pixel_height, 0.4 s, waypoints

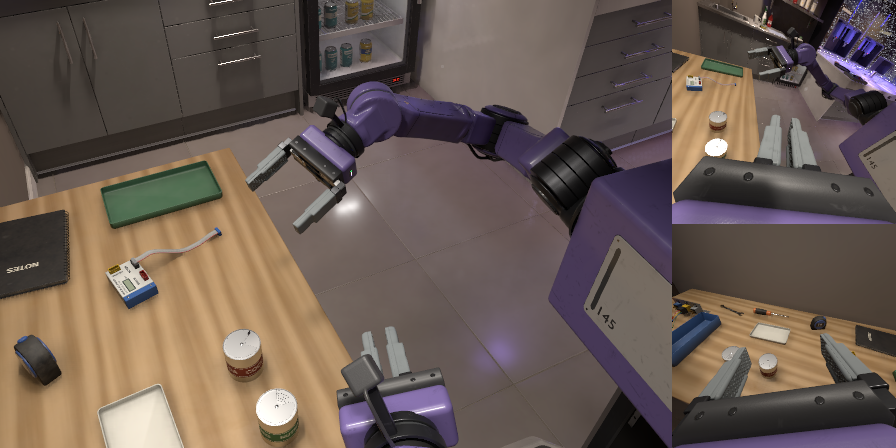R -88 566 655, -70 35 -62, -71 -22 67, 94. L 46 500 351, -6 28 96, 97 -20 12, 13. Camera 829, 0 68 73, 100 0 0

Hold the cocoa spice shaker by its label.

R276267150502491478500 L347338270485506508500
